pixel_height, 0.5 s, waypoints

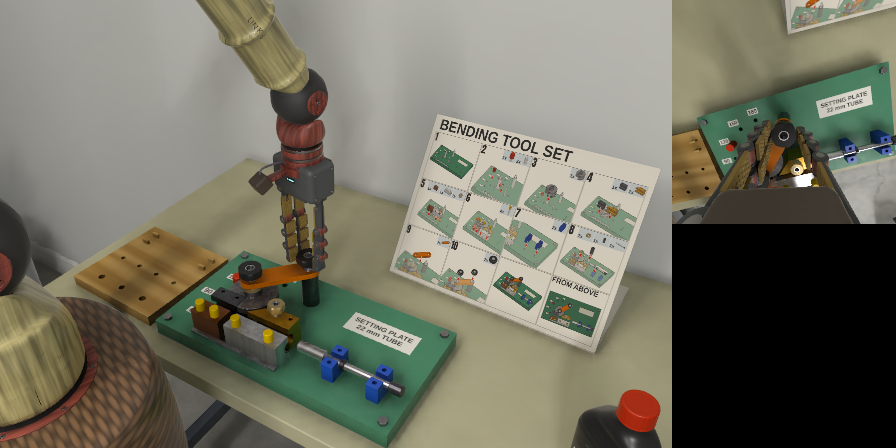R -64 619 848, -1 100 0, 69 0 -73, 40. Base. Camera 754, -2 55 83, 100 3 0

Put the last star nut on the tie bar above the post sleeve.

R307252135500629500462
